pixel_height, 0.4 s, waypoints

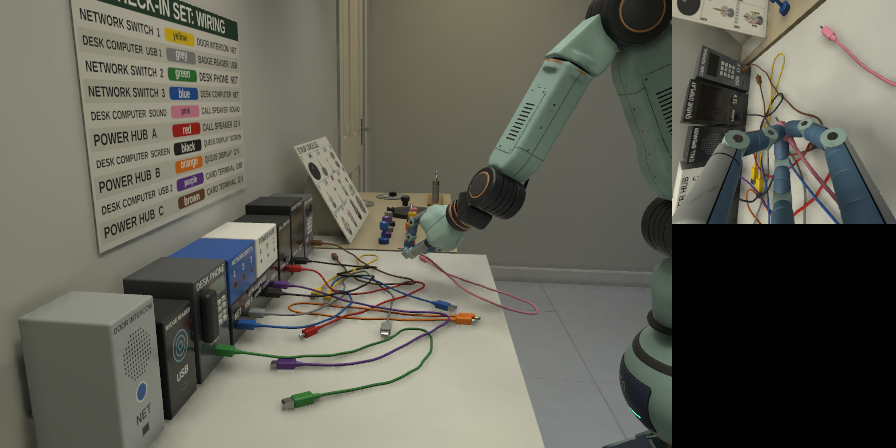R 152 300 1090, -48 56 67, 33 83 -45, 4, tips 0 -6 145, 11 3 145, -11 3 145. Base. Camera 381, 0 22 98, 100 1 0

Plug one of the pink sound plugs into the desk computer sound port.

R407262085501479502496t500507496i484494491m516494491 B500500500
